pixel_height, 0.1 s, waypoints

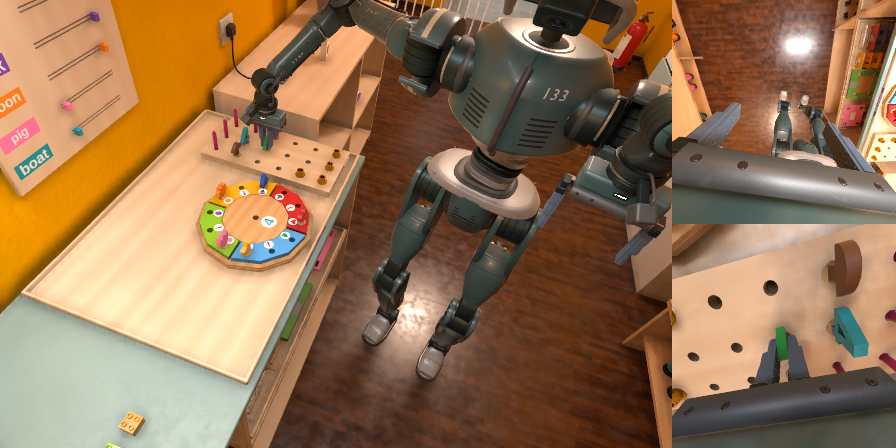R -133 856 1075, 0 100 1, -94 0 33, 11. L 429 473 426, 0 100 0, -83 0 55, 110. Base. Camera 911, 7 75 66, 100 -10 0

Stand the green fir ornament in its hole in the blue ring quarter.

R266140061499499500489 L581235437 B501500500
